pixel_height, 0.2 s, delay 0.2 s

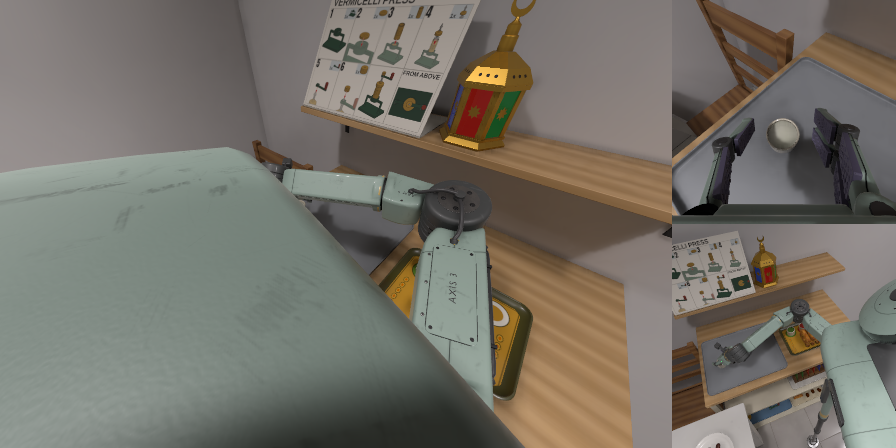R -131 431 612, 3 67 74, 100 0 -4, 74. Base. Head 58 42. Camera 515, 0 67 74, 100 0 0

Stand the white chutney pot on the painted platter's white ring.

R295196076501498500500 B500500500
